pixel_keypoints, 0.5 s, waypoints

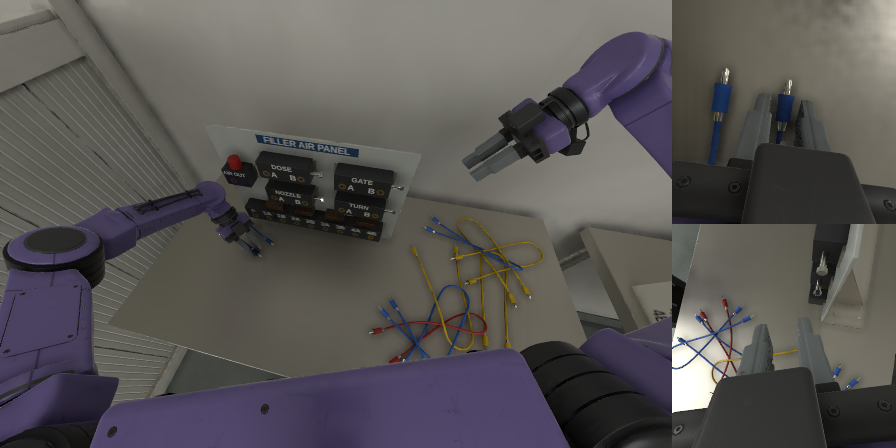R 271 -111 439, -64 50 58, -11 -81 58, 25. L -274 83 749, 42 76 49, -63 64 -45, 25. Base. Head -7 55. Camera 678, 0 -58 -82

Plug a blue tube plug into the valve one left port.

R710343500 L392490484414536493419529478 B500500500
